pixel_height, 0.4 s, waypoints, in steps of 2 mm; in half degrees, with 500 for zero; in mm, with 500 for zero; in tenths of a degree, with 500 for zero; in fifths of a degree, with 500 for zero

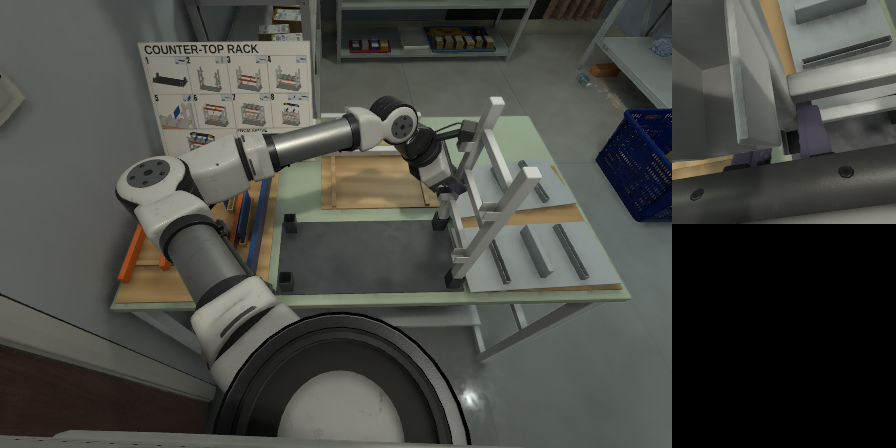R 251 490 432, 71 70 1, 1 0 -100, 20. Base. Head 2 56. Camera 1454, 0 83 56, 100 0 0

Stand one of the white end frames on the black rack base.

R456185477498500500480 B500500500
